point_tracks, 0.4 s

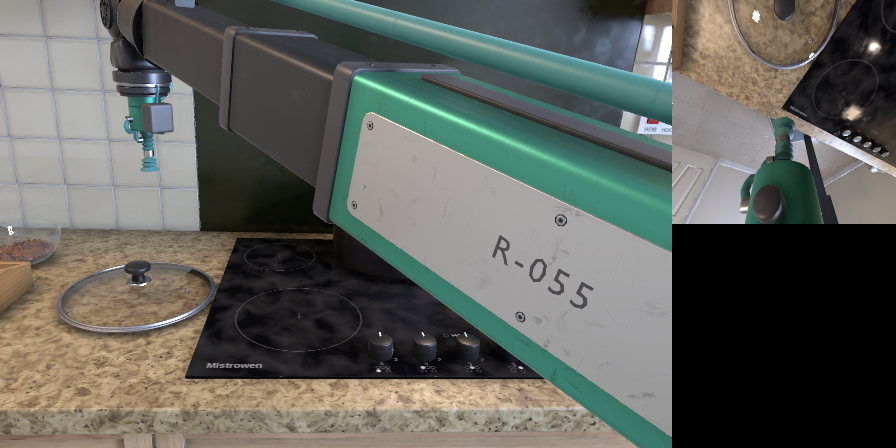R -249 -72 672, -4 95 32, 67 -22 71, 40. Camera 404, 4 -94 -32
0: (141.5, 75.6, 0.633)
1: (127.6, 172.1, 0.651)
2: (169.4, 165.9, 0.693)

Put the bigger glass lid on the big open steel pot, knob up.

0: (132.1, 123.0, 0.711)
1: (119.8, 208.0, 0.729)
2: (157.8, 200.4, 0.771)
